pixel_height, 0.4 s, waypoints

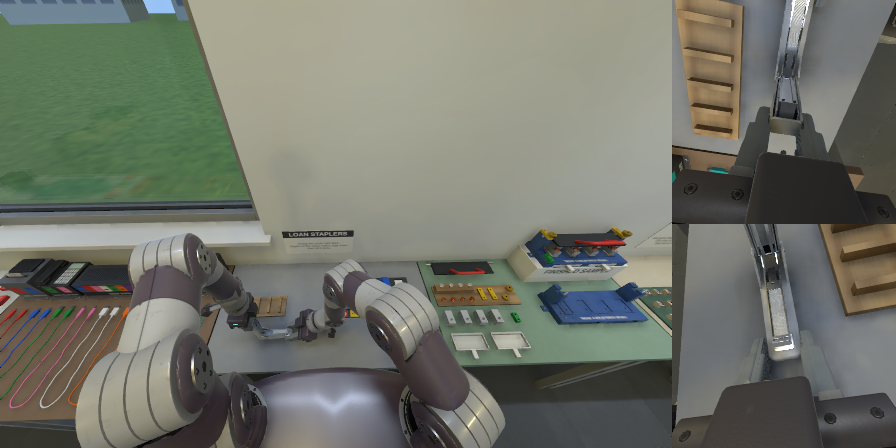R -168 875 310, -73 68 -1, -3 -2 100, 33. L -292 769 304, -1 100 1, 3 1 -100, 29. Base. Camera 895, 0 70 71, 100 0 0

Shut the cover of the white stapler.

R290331018500500500467 L272323105500500499498 B500500500
